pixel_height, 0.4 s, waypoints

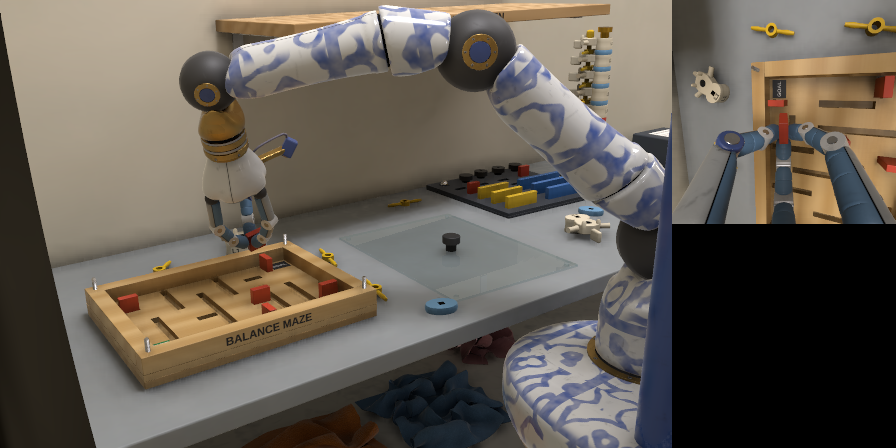R -137 344 991, 9 93 35, 4 34 -94, 6, tips 0 -12 146, 10 6 146, -9 4 146. Base. Camera 433, -1 32 95, 100 3 0

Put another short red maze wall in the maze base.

R244252065501499501494t501512494i487489491m507495496
